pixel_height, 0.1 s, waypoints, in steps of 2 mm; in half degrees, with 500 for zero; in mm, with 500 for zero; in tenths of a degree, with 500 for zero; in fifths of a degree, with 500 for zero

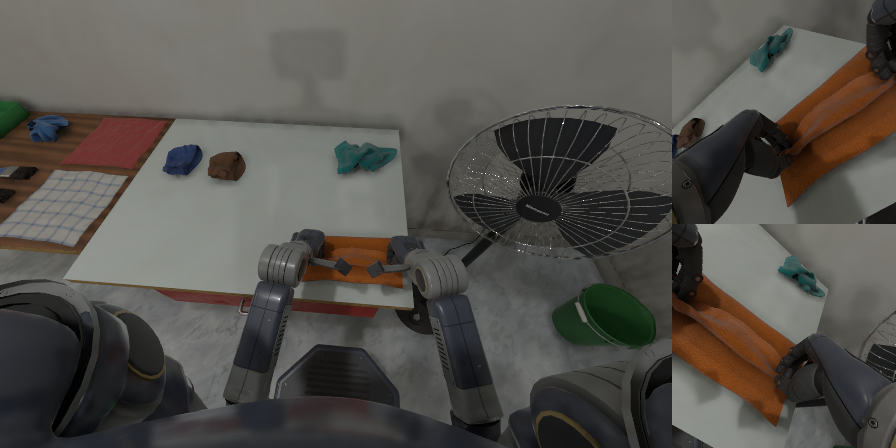R 148 608 270, -5 100 1, -1 -1 100, 1, tips 17 41 123, 21 58 125, 4 56 124, -13 54 121, -28 55 109. L -48 607 286, 5 100 0, -16 1 -99, 3, tips 14 -38 124, 21 -56 125, 4 -56 125, -12 -52 122, -28 -54 109. Base. Head 5 57. Camera 1432, 0 84 55, 100 0 0

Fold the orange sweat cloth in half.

R391264411500500499514t498490502i500504500m500506501r500508500l500508500 L317258411500500501510t501506500i499494500m500495500r500492499l500491500 B500500500 E496500
